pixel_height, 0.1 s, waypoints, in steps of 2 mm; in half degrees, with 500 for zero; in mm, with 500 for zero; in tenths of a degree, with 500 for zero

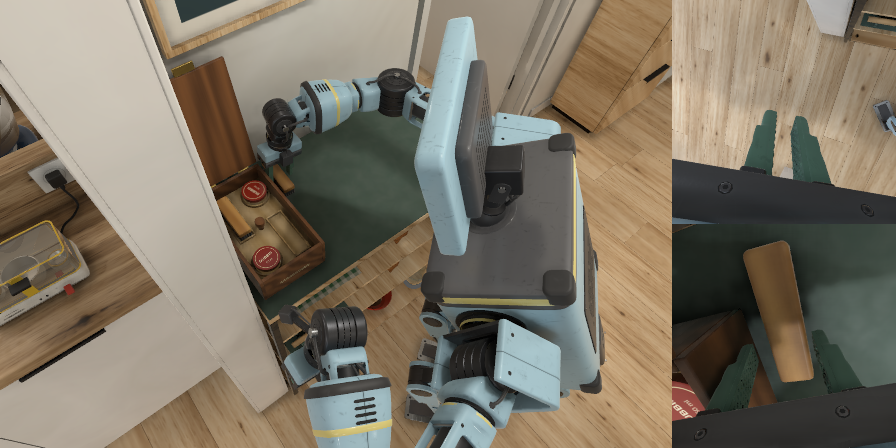R -157 1028 811, -9 99 -6, 82 11 57, 52. L -61 878 214, -31 94 -10, 76 32 56, 16. Base. Camera 1918, 0 85 53, 100 0 0

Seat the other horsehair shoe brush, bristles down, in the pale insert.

R279176439500501500500 L302376520499500500500 B500500500
